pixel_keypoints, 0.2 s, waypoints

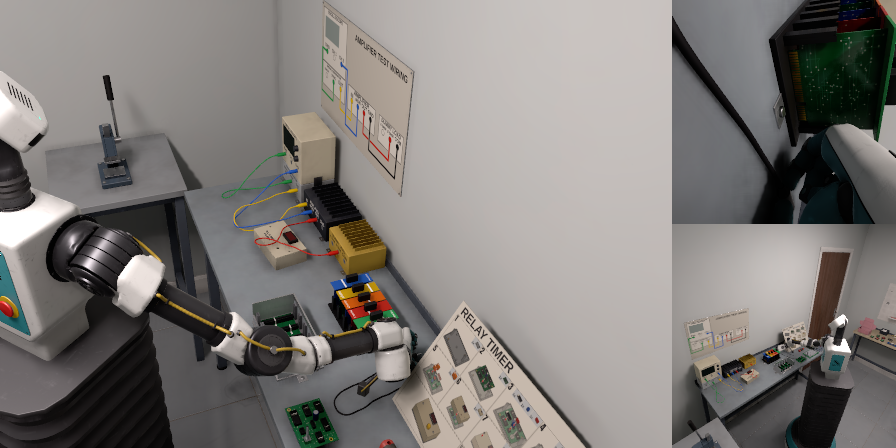R 191 335 1617, 61 42 67, -38 -59 71, 1, tips 17 35 105, 18 58 107, 6 43 71, -10 40 63, -21 39 57. Base. Camera 1207, 3 -81 -58

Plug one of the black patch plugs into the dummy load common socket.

R547676499576701500573695497t501505499i501494498m500500498r500500498l501500498 B500500500
